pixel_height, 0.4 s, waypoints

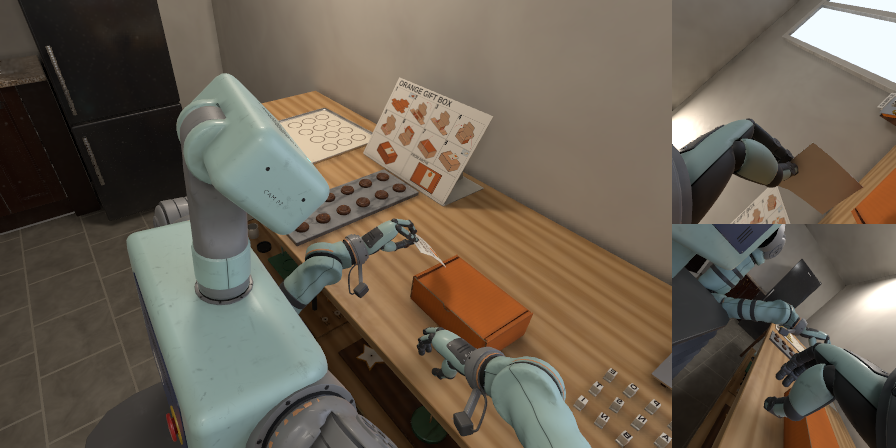R 160 614 423, -17 93 34, -41 -38 83, 25, tips 13 21 104, 17 58 105, 4 58 105. L 162 565 687, 81 45 37, -41 89 -18, 0, tips 13 -34 104, 17 -41 105, 4 -43 104. Base. Camera 757, 0 61 79, 100 0 0

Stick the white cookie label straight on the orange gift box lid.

R429359143500500500500t500500500i500500500m500499500 L411238192t504483493i499511496m500504497 B495471490
